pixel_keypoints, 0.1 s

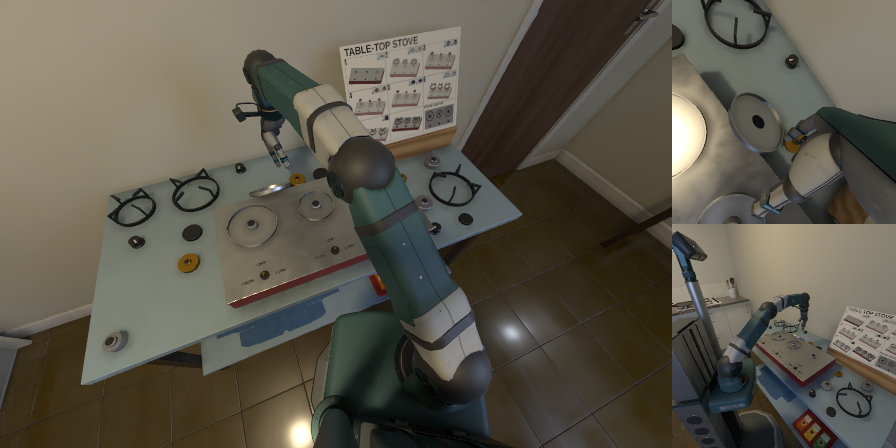R -155 -174 695, 31 85 42, -44 -26 86, 57, tips 14 -1 126, 17 100 126, 6 41 79. Base. Camera 658, 0 -54 -84

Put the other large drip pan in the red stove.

R428345500450410490442408509t502489497i499506498m499503496 B500500500
